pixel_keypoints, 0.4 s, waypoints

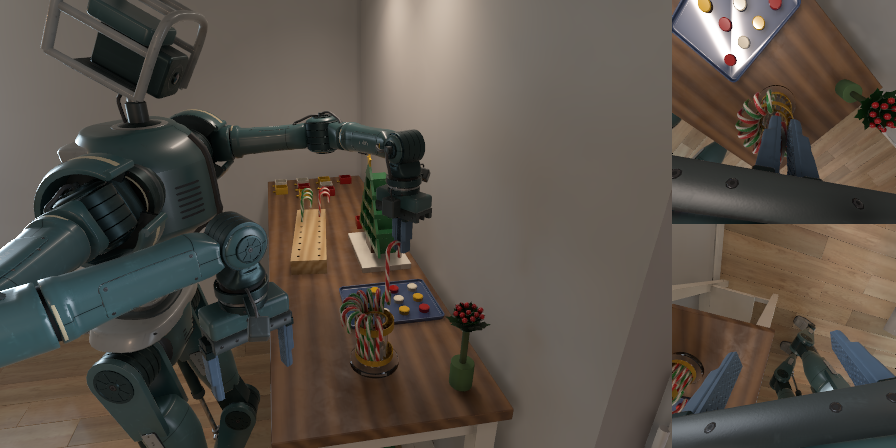R -117 211 619, 3 92 40, -80 26 -54, 96. L 138 45 911, 3 92 40, 63 29 -72, 8. Base. Camera 679, -3 -92 -40

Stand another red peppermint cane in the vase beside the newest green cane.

R408613500452693500379747500 L564501536566579536559573531
